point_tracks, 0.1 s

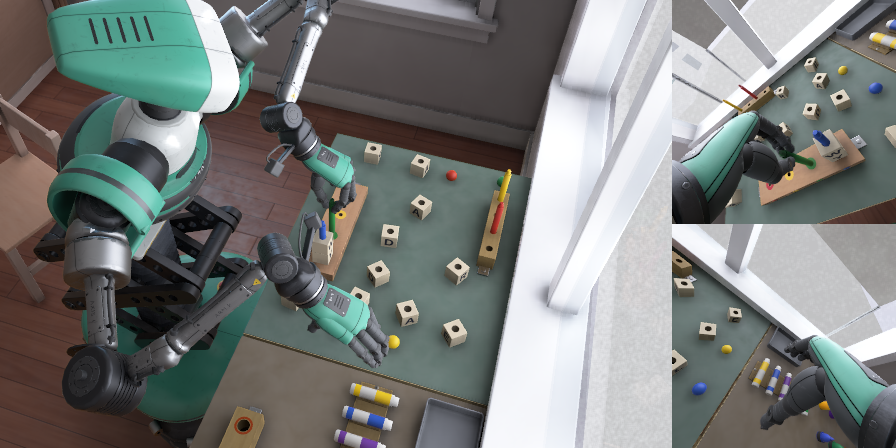R 18 186 1113, -1 63 77, 95 24 -19, 96, tips 15 -12 123, 21 106 124, 4 106 125, -13 107 122, -28 104 102. L -6 -39 1361, -1 63 78, -96 -21 16, 4, tips 16 -34 124, 24 -53 125, 7 -54 125, -10 -40 61, -21 -40 56. Base. Camera 1157, 1 -63 -78
0: (347.5, 295.9, 1.020)
1: (312.5, 326.2, 1.124)
2: (379.7, 345.5, 1.103)
3: (0.015, -0.012, 0.123)
4: (0.021, 0.106, 0.124)
5: (0.004, 0.106, 0.125)
6: (-0.013, 0.107, 0.122)
7: (-0.028, 0.104, 0.102)
10: (332.5, 162.1, 1.268)
11: (326.1, 202.3, 1.363)
12: (337.8, 204.8, 1.359)
13: (0.016, -0.034, 0.124)
14: (0.024, -0.053, 0.125)
15: (0.007, -0.054, 0.125)
16: (-0.010, -0.040, 0.061)
17: (-0.021, -0.040, 0.056)
base: (0.000, 0.000, 0.000)

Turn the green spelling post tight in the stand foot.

0: (347.7, 296.1, 1.021)
1: (312.6, 326.4, 1.124)
2: (379.8, 345.8, 1.103)
10: (331.9, 162.4, 1.268)
11: (328.1, 201.0, 1.366)
12: (335.1, 206.4, 1.357)
13: (0.017, -0.050, 0.119)
14: (0.022, -0.044, 0.121)
15: (0.006, -0.046, 0.121)
16: (-0.010, -0.040, 0.058)
17: (-0.021, -0.040, 0.054)
